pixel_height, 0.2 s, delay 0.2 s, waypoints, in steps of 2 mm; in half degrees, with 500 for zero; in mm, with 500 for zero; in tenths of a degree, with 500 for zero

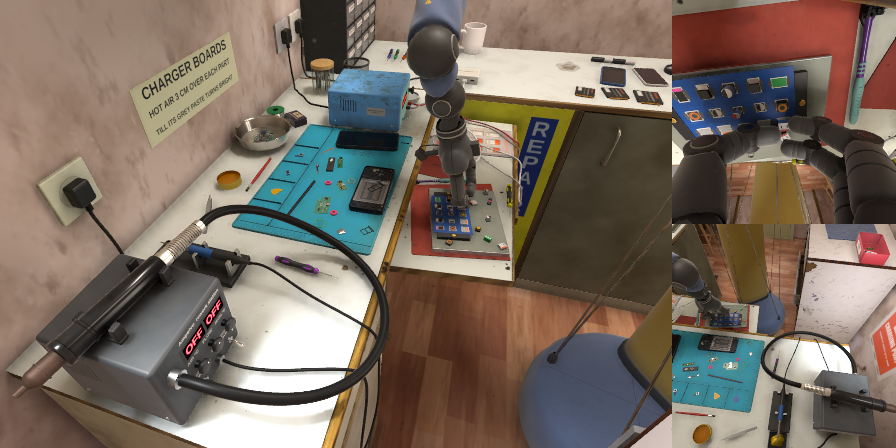R 284 588 746, 32 95 2, 29 -11 95, 3, tips 0 -15 160, 15 14 161, -15 7 158. Base. Camera 1382, -2 66 75, 100 4 0

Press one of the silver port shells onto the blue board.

R463197396500499501497t500506497i500493496m500499500 B500500500
